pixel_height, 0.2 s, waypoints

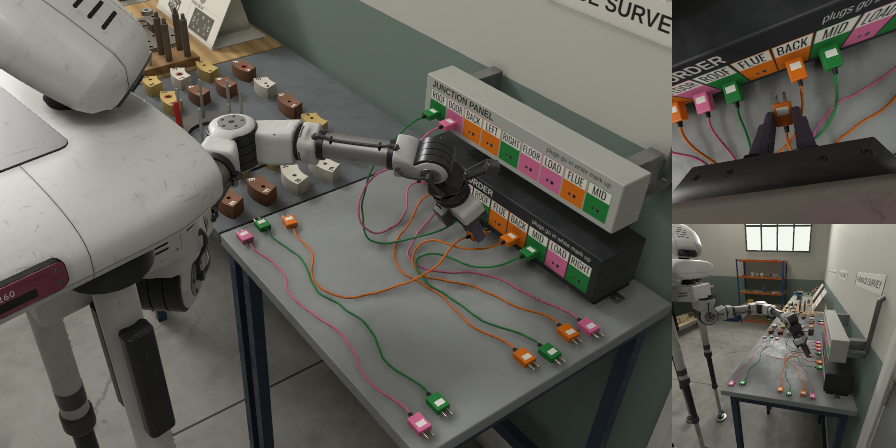R 270 878 1139, 44 87 23, 47 0 -88, 24. Base. Camera 941, 0 60 80, 100 0 0

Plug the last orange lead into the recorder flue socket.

R476228049501489500476
